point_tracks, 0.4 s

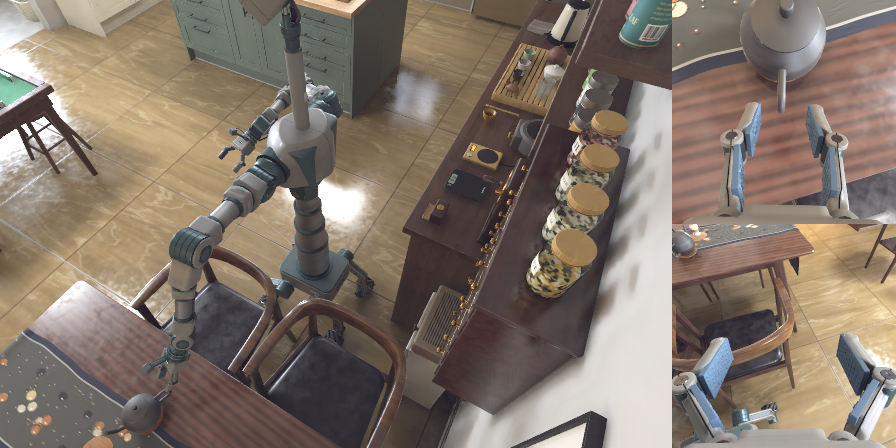R -454 -246 1704, -66 75 -3, -68 -58 45, 96. L -562 517 1355, -43 80 43, -67 -60 45, 44. Base. Camera 2268, -1 -59 -81
0: (244.8, 142.3, 1.708)
1: (233.6, 171.1, 1.678)
2: (218.0, 156.9, 1.730)
10: (174.4, 355.6, 1.304)
11: (160.3, 372.1, 1.370)
12: (169.7, 387.0, 1.341)
base: (0.000, 0.000, 0.000)

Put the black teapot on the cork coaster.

0: (244.8, 142.3, 1.708)
1: (233.6, 171.1, 1.678)
2: (218.0, 156.9, 1.731)
10: (178.9, 351.0, 1.305)
11: (162.1, 368.7, 1.364)
12: (171.6, 383.6, 1.335)
